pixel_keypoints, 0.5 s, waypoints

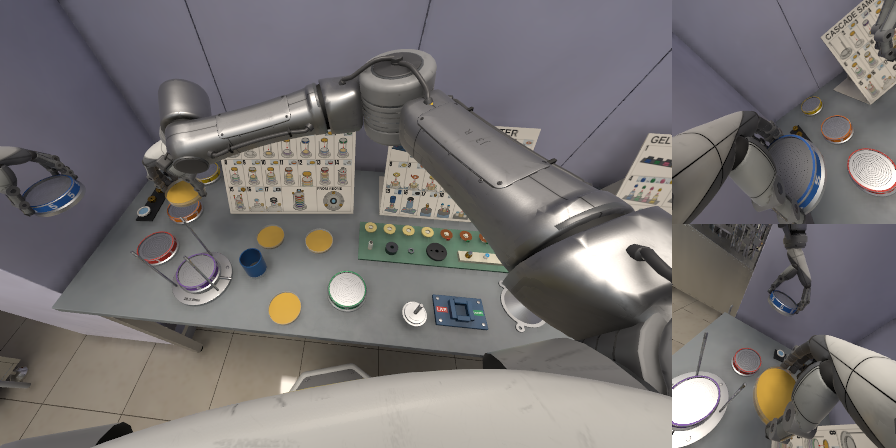R -363 -83 594, -2 58 81, -96 -23 15, 79, tips 11 4 134, 25 98 136, 6 100 135, -11 94 132. L -666 -75 584, -1 59 81, -11 80 -58, 97, tips 9 6 134, 25 -107 135, 7 -108 135, -11 -103 131. Base. Camera 1481, 0 -59 -81

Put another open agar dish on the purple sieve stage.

R279437352337503382300494371t500529498i498486500m500489499r500497500 L143366447183461461219414450t499468502i497521502m500512500r501503500 B500500500
